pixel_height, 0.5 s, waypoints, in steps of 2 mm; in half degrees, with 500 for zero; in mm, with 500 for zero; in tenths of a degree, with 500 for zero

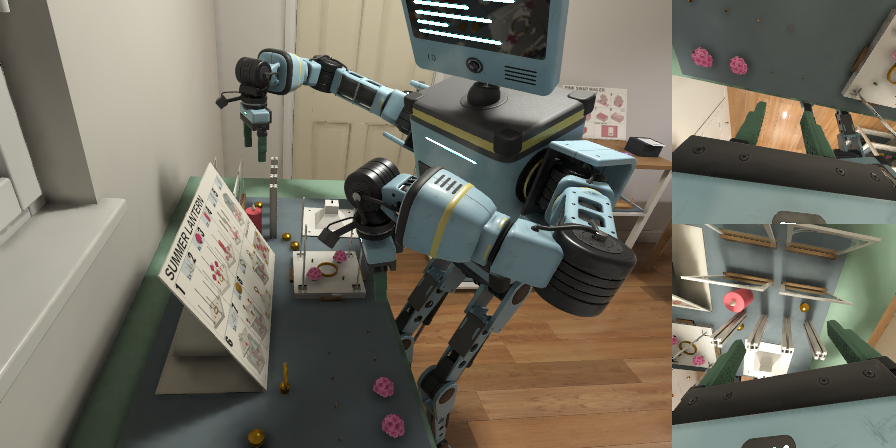R -195 422 1086, 0 100 -1, -47 1 88, 110. L 118 472 583, 17 98 2, -11 0 99, 47. Base. Camera 1514, 4 51 86, 100 -8 0

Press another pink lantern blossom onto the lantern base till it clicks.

R254149546 L387334500500540500500 B500500500
